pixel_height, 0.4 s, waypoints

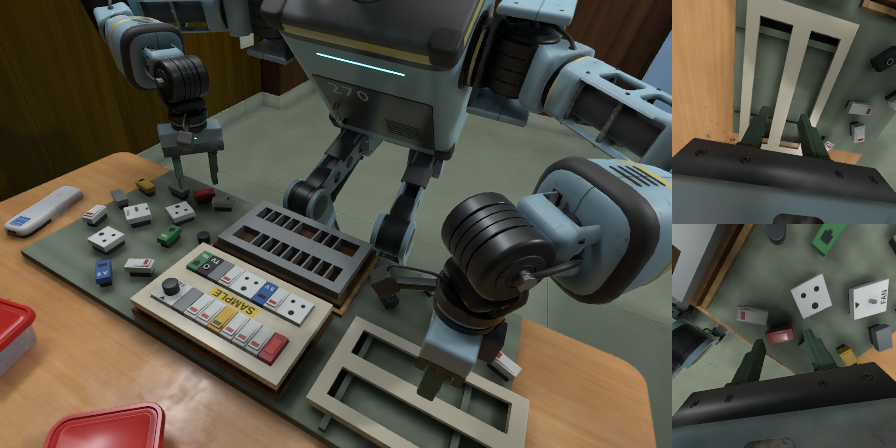R -248 442 666, 0 100 0, -90 0 -45, 54. L 157 410 241, 1 100 1, 47 -1 88, 41. Base. Camera 519, 6 62 78, 100 -9 0

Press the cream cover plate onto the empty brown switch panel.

R197179078500502500500 L431373103500500500500 B500500500
